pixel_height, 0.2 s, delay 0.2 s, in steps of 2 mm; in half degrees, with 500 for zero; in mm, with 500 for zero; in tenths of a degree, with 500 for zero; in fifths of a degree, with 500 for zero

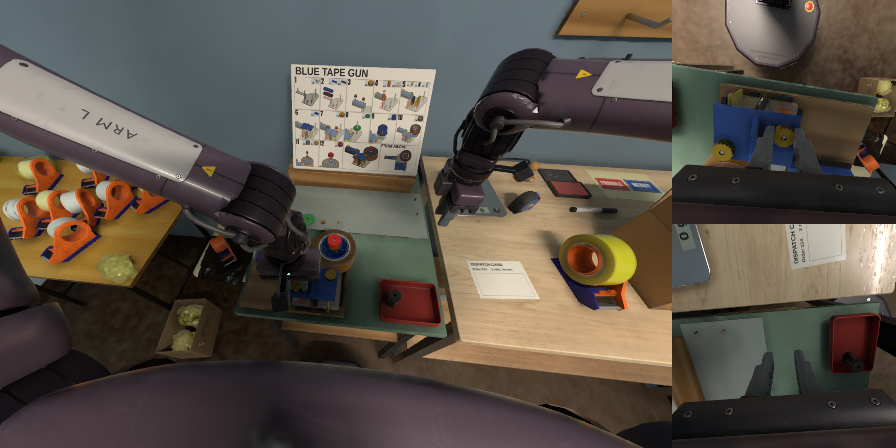R 248 404 331, 1 100 0, -10 0 -100, 25. L -86 478 195, 0 100 0, -100 0 4, 22. Base. Head 6 53. Camera 1437, 0 80 60, 100 0 0

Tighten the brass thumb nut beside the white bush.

R441215516 L296283480500502500515 B500500500 E501500
